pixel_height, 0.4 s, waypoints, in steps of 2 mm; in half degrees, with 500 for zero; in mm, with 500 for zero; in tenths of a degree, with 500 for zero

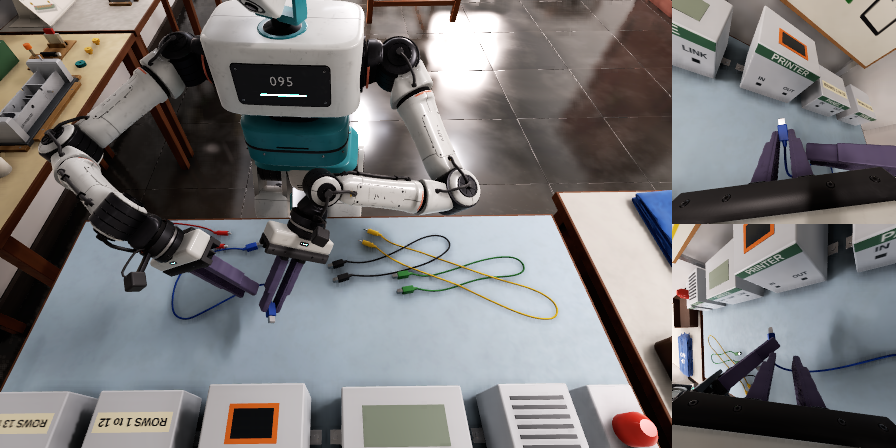R -187 629 282, 59 80 -11, -79 60 13, 30. L -137 650 258, -41 70 -59, -80 -59 -14, 16. Base. Camera 1544, -1 82 57, 100 1 0

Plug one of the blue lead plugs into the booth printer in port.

R247261448515556531500 L286325431506513452484 B500500500
